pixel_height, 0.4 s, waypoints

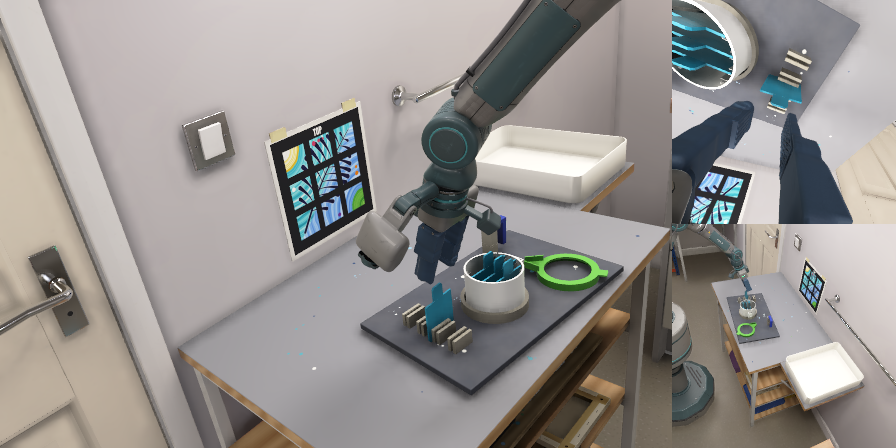R 64 478 770, -22 95 23, -72 0 -69, 38. Camera 619, -7 44 90, 99 17 0

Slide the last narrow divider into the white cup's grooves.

R428290104500499500500
